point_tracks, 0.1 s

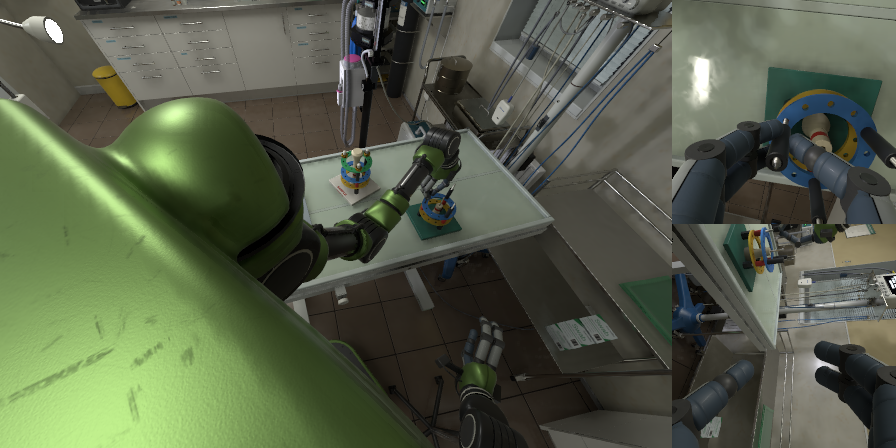R 341 251 570, 46 -64 62, 8 -67 -74, 49, tips 0 -34 145, 12 33 146, -12 33 146. L 338 -111 866, -9 57 82, 95 -19 23, 4, tips 0 11 145, 12 -9 147, -12 -10 146. Base. Head 52 57. Camera 812, 0 -55 -84
0: (474.6, 383.0, 0.496)
1: (472.3, 334.5, 0.596)
2: (487.8, 324.5, 0.544)
3: (0.000, -0.034, 0.145)
4: (0.012, 0.033, 0.146)
5: (-0.012, 0.033, 0.146)
10: (445.0, 166.6, 0.767)
11: (432.4, 191.5, 0.868)
12: (426.7, 192.5, 0.863)
13: (0.000, 0.011, 0.145)
14: (0.012, -0.009, 0.147)
15: (-0.012, -0.010, 0.146)
base: (0.000, 0.000, 0.000)
head: (0.907, 0.987)

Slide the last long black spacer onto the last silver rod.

0: (474.7, 383.0, 0.496)
1: (472.4, 334.5, 0.596)
2: (487.9, 324.5, 0.544)
10: (442.1, 172.2, 0.787)
11: (429.8, 196.0, 0.888)
12: (425.1, 196.9, 0.883)
13: (0.000, 0.006, 0.143)
14: (0.012, -0.003, 0.145)
15: (-0.012, -0.007, 0.145)
